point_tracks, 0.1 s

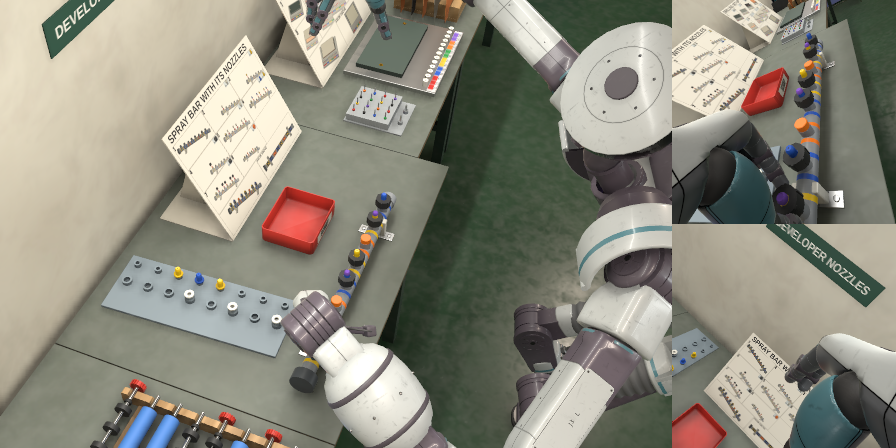R 28 -388 1581, -4 68 73, -99 -10 4, 119, tips 21 -14 152, 30 130 154, 6 130 155. L -43 229 1558, -5 68 73, 14 73 -67, 16, tips 22 -31 153, 23 -81 155, 9 -55 92. Base. Camera 1398, 4 -68 -73
0: (352.5, -27.0, 1.493)
1: (384.1, 31.0, 1.578)
2: (314.5, 24.7, 1.584)
3: (0.021, -0.014, 0.152)
4: (0.030, 0.130, 0.154)
5: (0.006, 0.130, 0.155)
10: (314.6, 302.9, 1.470)
11: (314.0, 347.6, 1.545)
12: (311.8, 332.3, 1.570)
13: (0.022, -0.031, 0.153)
14: (0.023, -0.081, 0.155)
15: (0.009, -0.055, 0.092)
base: (0.000, 0.000, 0.000)

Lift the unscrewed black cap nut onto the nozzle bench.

0: (352.5, -27.0, 1.492)
1: (384.2, 31.0, 1.578)
2: (314.6, 24.7, 1.583)
10: (315.0, 303.1, 1.469)
11: (314.2, 344.5, 1.550)
12: (312.5, 335.9, 1.564)
13: (0.023, -0.041, 0.151)
14: (0.025, -0.070, 0.152)
15: (0.009, -0.055, 0.088)
